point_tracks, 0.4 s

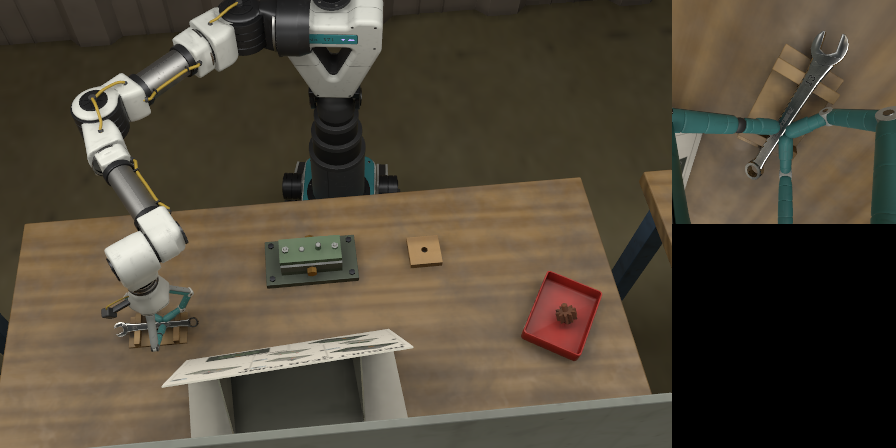R -358 219 1553, 2 54 84, -9 -84 54, 6, tips 0 -12 165, 6 5 163, -6 6 164. Base. Camera 1423, -2 -53 -85
0: (152.1, 301.7, 1.451)
1: (164.7, 332.8, 1.546)
2: (165.2, 321.6, 1.560)
3: (0.000, -0.012, 0.165)
4: (0.006, 0.005, 0.163)
5: (-0.006, 0.006, 0.164)
base: (0.000, 0.000, 0.000)

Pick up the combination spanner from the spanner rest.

0: (150.9, 299.2, 1.441)
1: (163.8, 329.1, 1.538)
2: (164.1, 320.4, 1.548)
3: (0.000, 0.001, 0.158)
4: (-0.005, -0.004, 0.157)
5: (0.005, -0.002, 0.158)
